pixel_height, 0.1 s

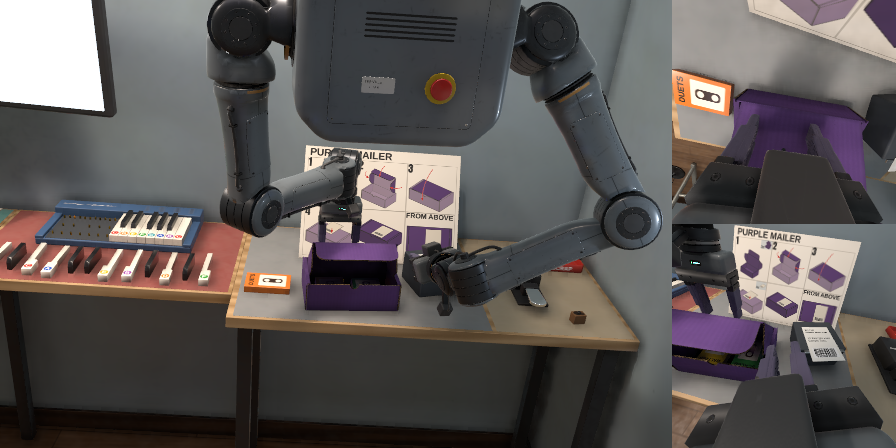R 241 682 1359, -19 32 93, 92 -26 28, 20. L 59 724 1478, 0 100 0, 100 0 10, 68. Base. Camera 835, 3 41 91, 100 -8 0

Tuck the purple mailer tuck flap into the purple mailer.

R418252168493484473517 L336247106500500500501 B500500500
